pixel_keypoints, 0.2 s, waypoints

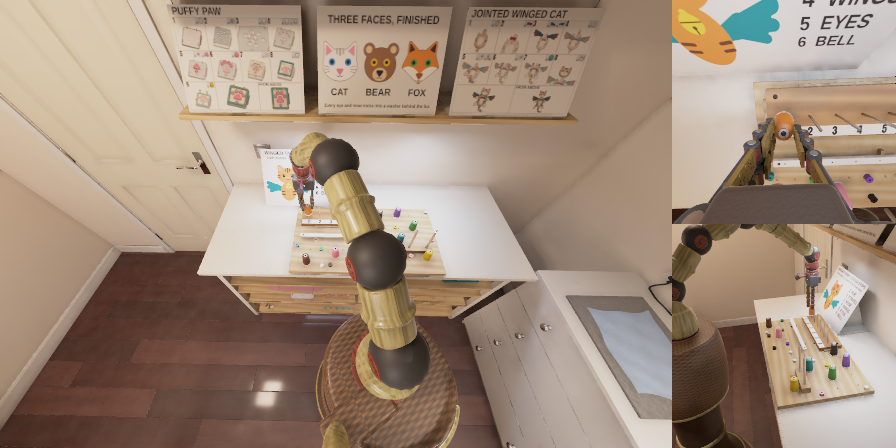R -139 -92 1091, 0 61 79, 100 1 -1, 28. Base. Camera 1810, 0 -60 -80

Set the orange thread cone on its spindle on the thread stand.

R469448514469474513474475513 B500500500
